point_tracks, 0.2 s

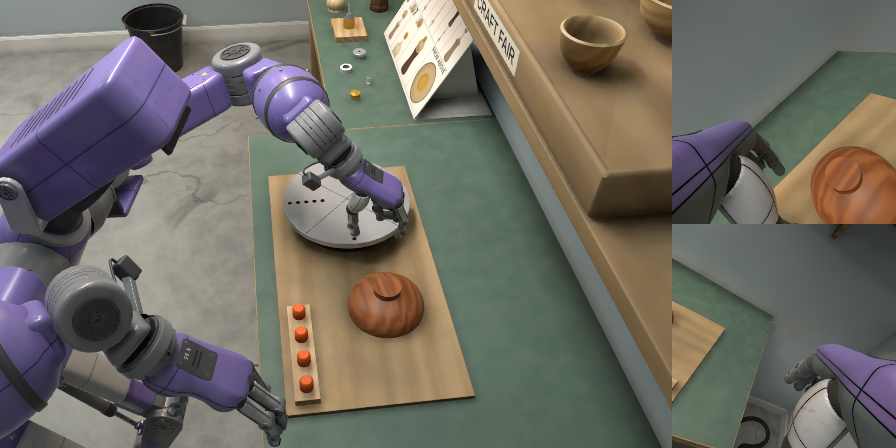R -125 214 767, 0 72 69, 100 6 -6, 96, tips 15 -12 123, 21 106 124, 4 106 125, -13 107 122. L 71 12 1158, 0 72 69, -100 -7 7, 39, tips 15 -10 125, 15 -84 125, 6 -44 74, -10 -40 66. Base. Camera 949, 0 -72 -70
0: (211.7, 349.0, 0.684)
1: (174.5, 407.3, 0.771)
2: (275.4, 415.6, 0.764)
3: (0.015, -0.012, 0.123)
4: (0.021, 0.106, 0.124)
5: (0.004, 0.106, 0.125)
6: (-0.013, 0.107, 0.122)
10: (379.7, 176.4, 1.075)
11: (359.2, 229.0, 1.160)
12: (393.5, 231.5, 1.156)
13: (0.015, -0.010, 0.125)
14: (0.015, -0.084, 0.125)
15: (0.006, -0.044, 0.074)
16: (-0.010, -0.040, 0.066)
base: (0.000, 0.000, 0.000)

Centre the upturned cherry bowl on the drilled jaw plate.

10: (384.6, 187.0, 1.063)
11: (362.3, 239.3, 1.148)
12: (399.5, 242.0, 1.144)
13: (0.015, -0.007, 0.125)
14: (0.015, -0.087, 0.125)
